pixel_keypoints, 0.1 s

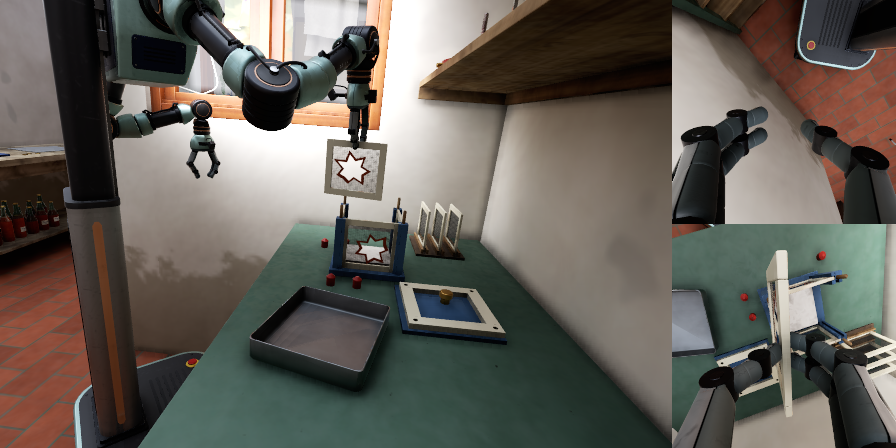R 54 -214 920, -1 90 44, 32 -42 85, 1, tips 0 -9 144, 12 10 146, -12 9 146. L -502 -191 1332, -7 95 32, -73 17 -67, 32, tips 0 25 145, 12 -24 147, -12 -24 147. Base. Camera 437, 7 -96 -28

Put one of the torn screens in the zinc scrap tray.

R522306503519379506520377499t500532479i500473485m500472484 L368376502361425499377423504t500500500i500500500m500500500 B465518443
